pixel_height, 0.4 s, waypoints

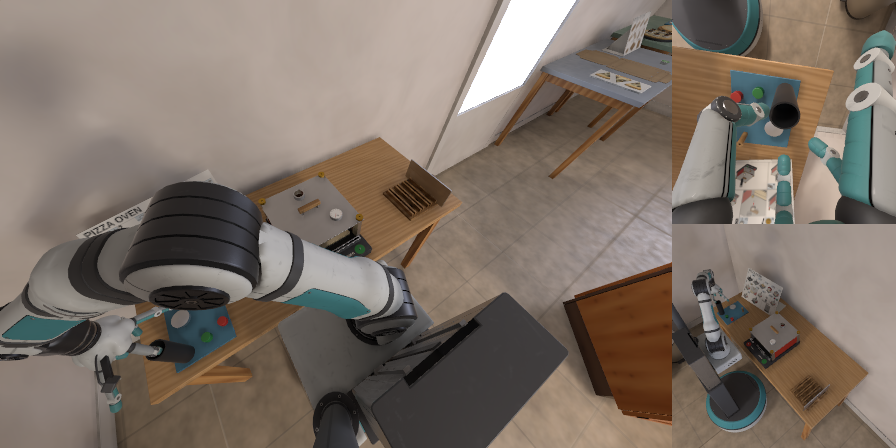R -480 631 61, 1 100 0, -98 1 22, 66, tips 0 -41 147, 111 -36 131, 24 33 146, -24 34 147, -113 -37 129. Base. Camera 844, 0 83 56, 100 0 0

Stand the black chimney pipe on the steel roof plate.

R154349162500500501501t500501500i503499497m500499500r501499500l500500500
